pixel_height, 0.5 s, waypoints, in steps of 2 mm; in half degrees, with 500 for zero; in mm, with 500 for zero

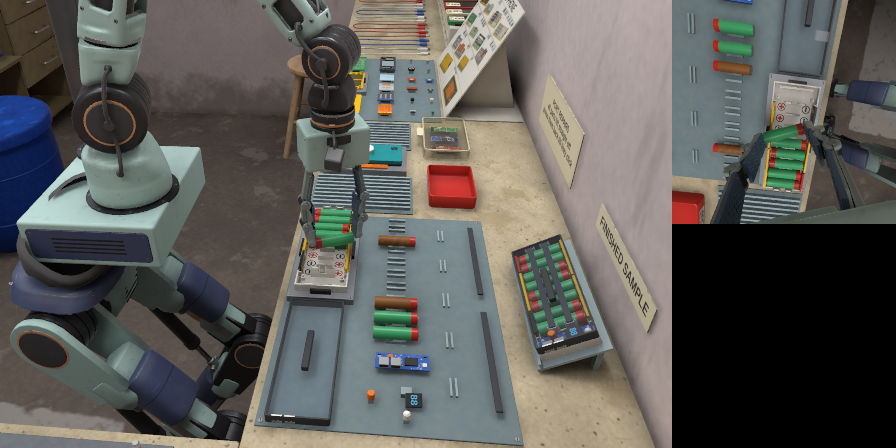R -8 539 771, 0 100 0, -96 0 -29, 64. Camera 1421, 0 57 82, 100 1 0

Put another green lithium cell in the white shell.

R325227438500544500491
